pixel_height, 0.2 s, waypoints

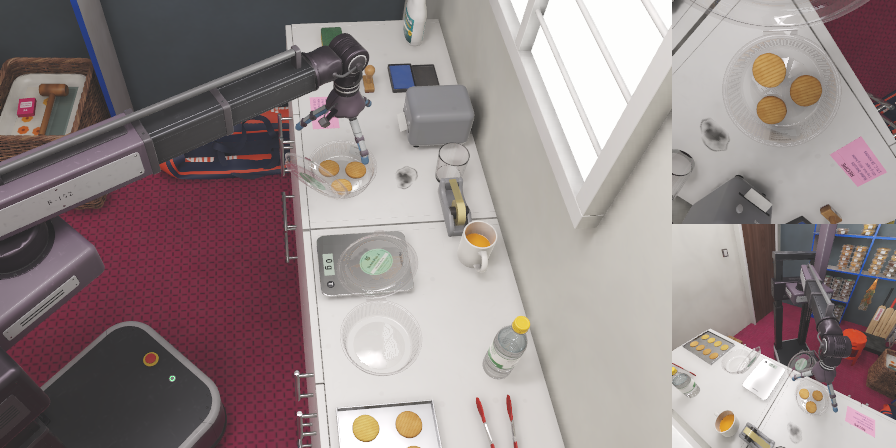R 59 1175 1096, 1 100 0, -44 0 90, 142, tips 0 -109 127, 96 55 129, -96 55 129. Camera 1337, 3 82 57, 100 -3 0

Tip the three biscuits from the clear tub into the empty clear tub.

R342140134t500500500i500500500m500500500
